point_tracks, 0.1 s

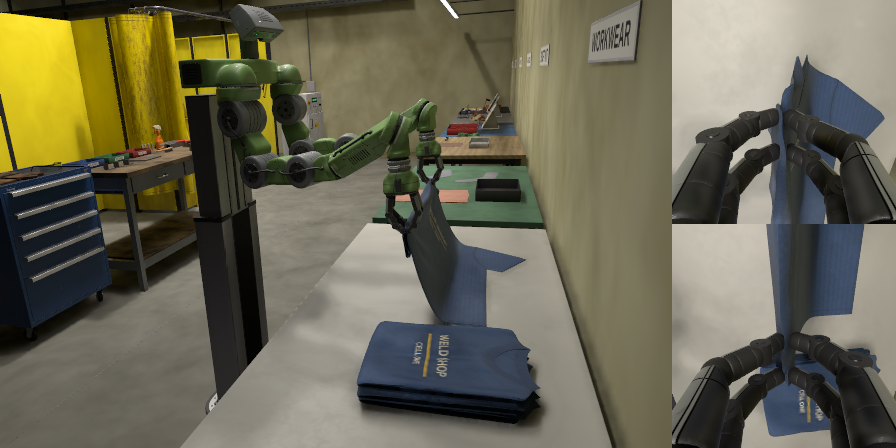R 184 6 1330, 14 96 25, 95 -5 -31, 1, tips 18 -5 146, 18 12 147, -18 10 147, -18 -7 147. L 355 -164 1884, 14 96 25, 95 -6 -31, 1, tips 18 6 146, 18 -10 147, -18 -9 147, -18 7 147. Base. Camera 1448, -5 -96 -28
0: (400.1, 180.6, 1.301)
1: (400.9, 225.5, 1.334)
2: (408.7, 225.1, 1.327)
3: (0.018, -0.005, 0.146)
4: (0.018, 0.012, 0.147)
5: (-0.018, 0.010, 0.147)
6: (-0.018, -0.007, 0.147)
10: (427.3, 147.1, 1.853)
11: (433.2, 178.9, 1.880)
12: (427.6, 179.3, 1.887)
13: (0.018, 0.006, 0.146)
14: (0.018, -0.010, 0.147)
15: (-0.018, -0.009, 0.147)
16: (-0.018, 0.007, 0.147)
base: (0.000, 0.000, 0.000)

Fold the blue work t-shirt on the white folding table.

0: (394.2, 185.9, 1.308)
1: (395.6, 230.4, 1.341)
2: (403.1, 230.0, 1.335)
3: (0.018, 0.018, 0.132)
4: (0.018, -0.025, 0.124)
5: (-0.018, -0.025, 0.124)
6: (-0.018, 0.028, 0.123)
10: (423.1, 150.9, 1.861)
11: (429.1, 182.5, 1.888)
12: (423.7, 182.9, 1.894)
13: (0.018, -0.018, 0.132)
14: (0.018, 0.025, 0.124)
15: (-0.018, 0.025, 0.124)
16: (-0.018, -0.028, 0.123)
